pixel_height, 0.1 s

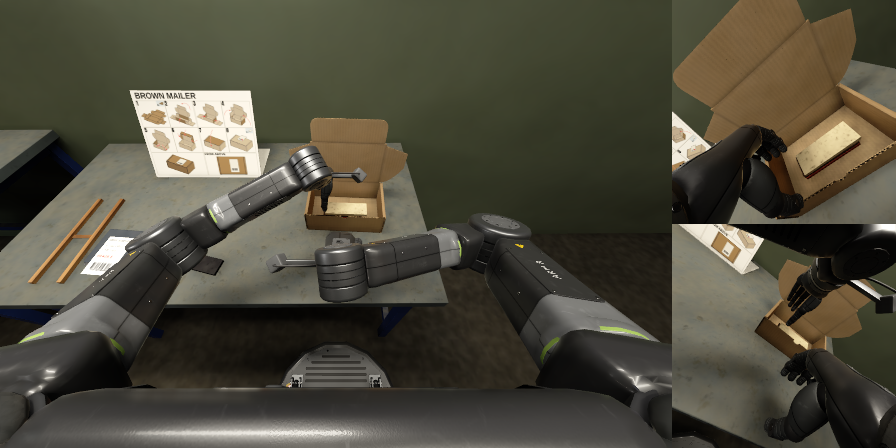R -2 488 240, 0 100 0, 6 0 100, 63, tips 15 8 124, 21 85 125, 4 86 125, -13 86 121, -27 88 109. L -29 492 463, 0 100 1, -8 1 -100, 63, tips 15 -8 124, 21 -85 125, 4 -85 125, -13 -86 121, -28 -88 109. Base. Head 0 52. Camera 617, 0 80 59, 100 0 0

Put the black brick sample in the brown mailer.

R334264128500500500501t500500500i500500500m500500500r500500500l500500500 L305201127499502500499t500500500i500500500m500500500r500500500l500500500 B500500500 E499500
